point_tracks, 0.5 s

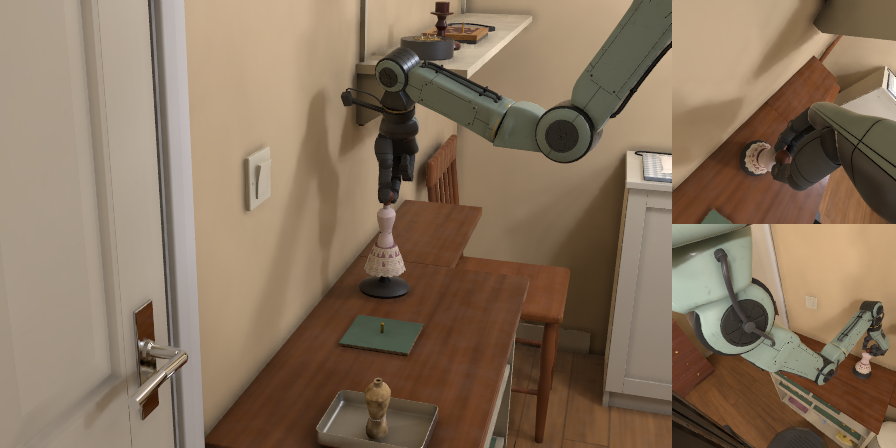R 104 -61 1761, -7 100 -2, 18 3 98, 19, tips 19 36 148, 31 73 150, 8 75 149, -14 52 68. Camera 713, 1 -95 -32
0: (390.3, 134.3, 1.764)
1: (384.8, 192.3, 1.742)
2: (387.1, 193.5, 1.781)
3: (0.019, 0.036, 0.148)
4: (0.031, 0.073, 0.150)
5: (0.008, 0.075, 0.149)
6: (-0.014, 0.052, 0.068)

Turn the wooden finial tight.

0: (385.5, 134.1, 1.764)
1: (387.2, 192.2, 1.740)
2: (384.9, 193.4, 1.784)
3: (0.019, 0.033, 0.148)
4: (0.031, 0.077, 0.150)
5: (0.008, 0.078, 0.149)
6: (-0.013, 0.051, 0.068)
